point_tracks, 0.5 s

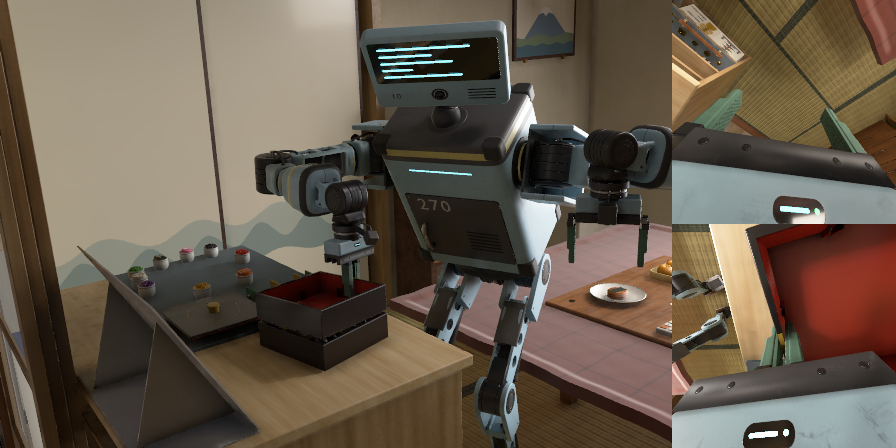R 34 146 1469, 6 98 21, -69 19 -70, 6. L 513 64 1268, 6 96 26, 92 4 -38, 110. Base. Camera 613, -6 -96 -26
0: (347.6, 236.1, 1.444)
1: (354.5, 287.6, 1.479)
2: (346.7, 290.6, 1.460)
10: (607.3, 195.4, 1.238)
11: (642.2, 259.1, 1.244)
12: (568.5, 254.9, 1.293)
base: (0.000, 0.000, 0.000)

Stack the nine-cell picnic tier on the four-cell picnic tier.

0: (348.2, 236.9, 1.446)
1: (353.8, 288.3, 1.480)
2: (347.8, 290.7, 1.466)
